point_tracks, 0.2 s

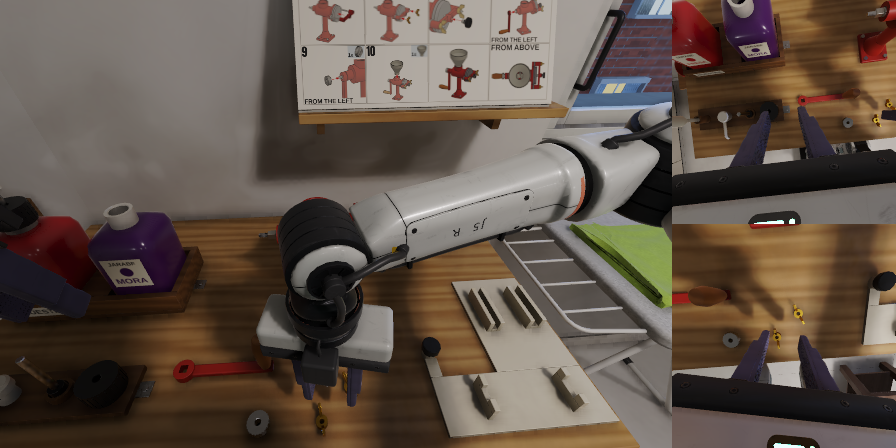R -7 220 388, 2 78 63, 99 8 -12, 45. L -295 83 298, -3 53 84, 100 -6 8, 44. Base. Head -6 38. Camera 478, 0 -79 -61
0: (326.5, 341.5, 0.312)
1: (305.5, 385.2, 0.392)
2: (354.3, 392.6, 0.384)
10: (-98.4, 250.7, 0.197)
11: (78.4, 301.7, 0.300)
12: (11.3, 306.7, 0.296)
base: (0.000, 0.000, 0.000)
head: (-0.099, 0.660)

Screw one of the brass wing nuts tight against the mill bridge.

0: (318.4, 358.1, 0.314)
1: (296.3, 403.3, 0.388)
2: (345.7, 405.5, 0.386)
10: (-97.9, 250.7, 0.197)
11: (78.7, 301.7, 0.301)
12: (11.7, 306.6, 0.296)
head: (-0.099, 0.662)
